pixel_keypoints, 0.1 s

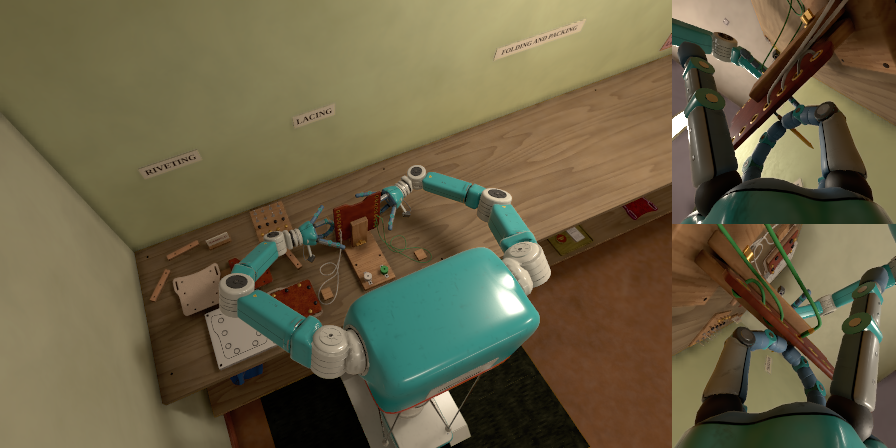R 126 -39 1483, -78 60 -17, -17 -46 -87, 0, tips 0 -5 112, 90 0 114, 0 7 113, -90 0 113. L -7 7 1460, 91 -28 30, -8 59 80, 0, tips 0 6 111, 91 0 113, 0 -6 111, -92 0 112. Base. Camera 1379, -5 -54 -84

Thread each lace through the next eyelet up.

R563453498536483500535479500t500502498i503500498m500495497r499500500 L465516500497505503497498497t500499499i502500498m500503498r500500500 B500500500
